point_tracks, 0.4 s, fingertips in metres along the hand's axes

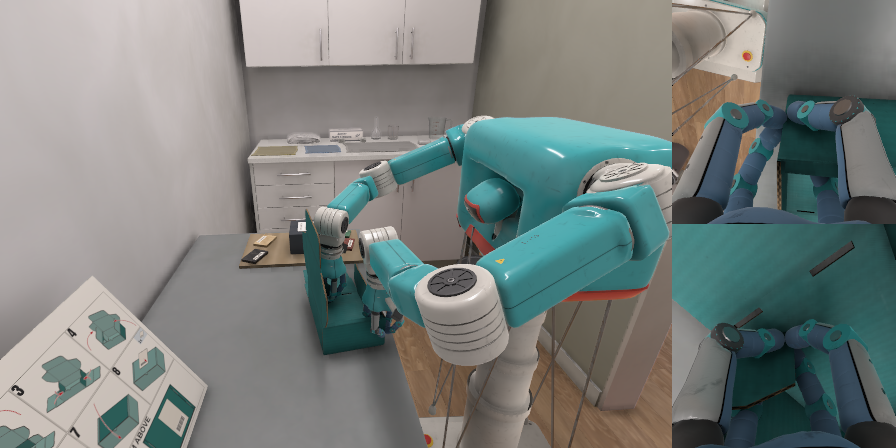R -20 193 946, -4 92 38, 36 37 -86, 1, tips 0 -9 119, 11 0 120, 0 5 122, -6 0 122. L 108 235 798, 11 90 41, -52 40 -75, 8, tips 0 13 120, 7 0 118, 0 -8 119, -12 0 120. Base. Camera 1374, -1 -92 -40
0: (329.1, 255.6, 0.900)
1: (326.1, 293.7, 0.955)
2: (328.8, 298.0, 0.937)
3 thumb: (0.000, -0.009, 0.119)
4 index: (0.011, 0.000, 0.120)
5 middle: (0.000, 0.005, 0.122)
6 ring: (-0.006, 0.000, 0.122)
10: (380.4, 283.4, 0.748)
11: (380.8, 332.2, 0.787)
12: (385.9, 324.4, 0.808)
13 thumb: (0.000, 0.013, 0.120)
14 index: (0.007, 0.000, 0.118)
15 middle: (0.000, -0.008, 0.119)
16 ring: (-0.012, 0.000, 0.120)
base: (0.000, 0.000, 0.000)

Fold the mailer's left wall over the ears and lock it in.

0: (329.0, 258.4, 0.904)
1: (326.7, 296.1, 0.959)
2: (329.3, 300.2, 0.942)
3 thumb: (0.000, -0.001, 0.115)
4 index: (-0.005, 0.000, 0.111)
5 middle: (0.000, -0.016, 0.107)
6 ring: (0.016, 0.000, 0.106)
10: (365.9, 293.8, 0.750)
11: (380.0, 336.9, 0.796)
12: (383.6, 329.9, 0.810)
13 thumb: (0.000, 0.007, 0.117)
14 index: (0.001, 0.000, 0.115)
15 middle: (0.000, -0.001, 0.115)
16 ring: (-0.006, 0.001, 0.117)
